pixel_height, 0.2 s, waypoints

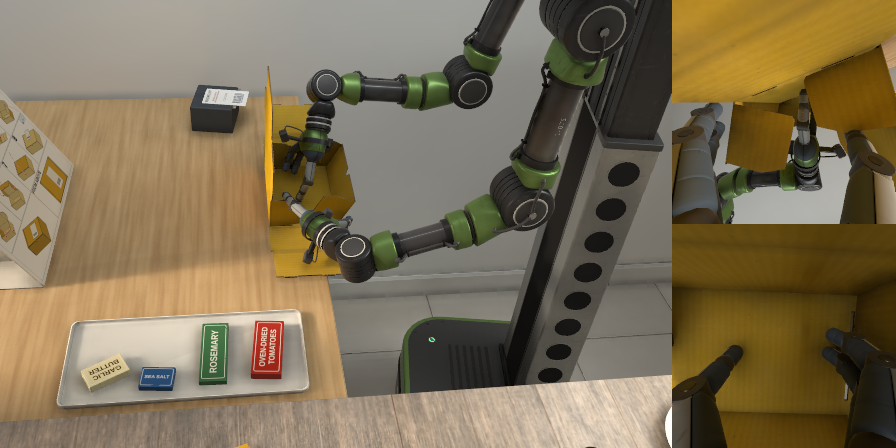R -44 1072 1443, -34 94 -4, -24 -5 97, 90, tips 0 -55 146, 12 53 146, -12 50 147. L 11 1048 1300, -6 37 93, -91 -40 10, 126, tips 0 77 145, 12 -74 147, -12 -74 147. Base. Camera 1096, 3 64 77, 100 -5 0

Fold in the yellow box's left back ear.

R296167055499502502520t500490499i500510500m500512499 L317213038499500494492t500487505i500500500m500500500 B500500500
